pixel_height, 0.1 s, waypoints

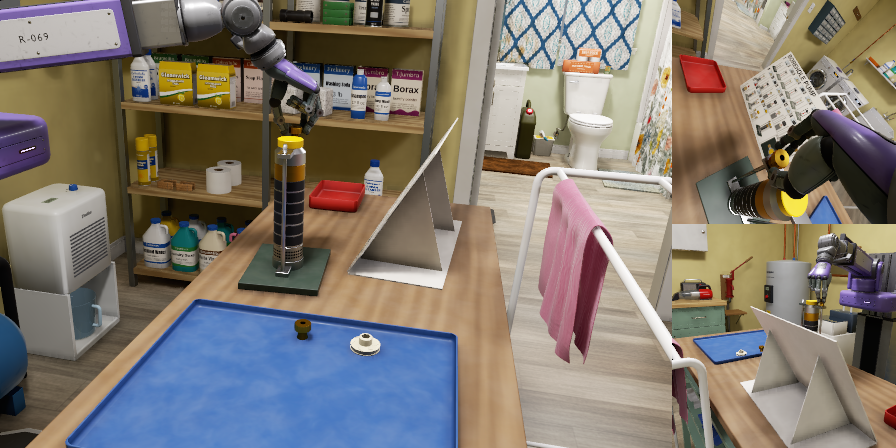R -69 219 1140, -2 100 0, 92 2 40, 26, tips 16 27 122, 25 67 123, 6 68 123, -8 28 66, -17 31 57. Base. Camera 503, 2 34 94, 100 -5 0

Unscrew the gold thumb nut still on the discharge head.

R295125285499581498507t500497500i500504499m500505500r500501507l499500509 B500499500
